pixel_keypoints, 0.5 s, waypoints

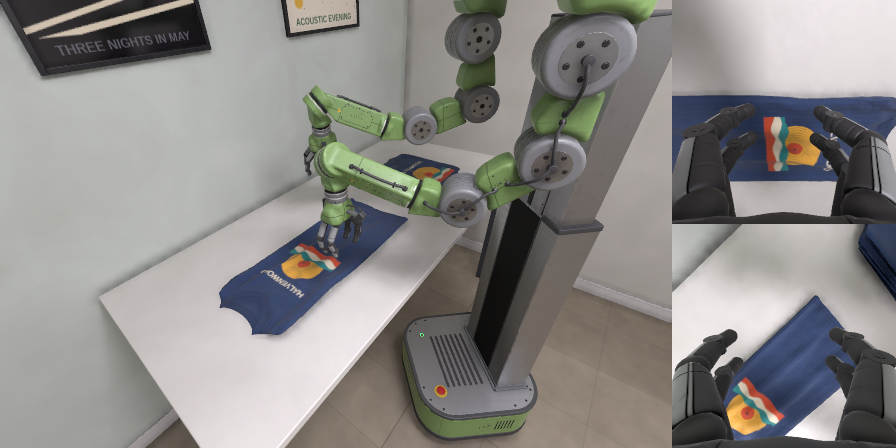R -39 -208 1107, 5 58 81, 98 -16 6, 103, tips 19 -60 147, 18 58 147, -18 59 147, -18 -60 147. L 14 57 880, 8 82 56, -67 46 -58, 65, tips 19 40 147, 18 -41 147, -18 -40 147, -18 41 147. Base. Camera 694, -8 -82 -57

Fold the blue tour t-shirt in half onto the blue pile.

R479393497469439487494429497t500513499i500484500m500484500r500515500 L502472539496535537514513535t500500500i500500500m500500500r500500500 B500500500
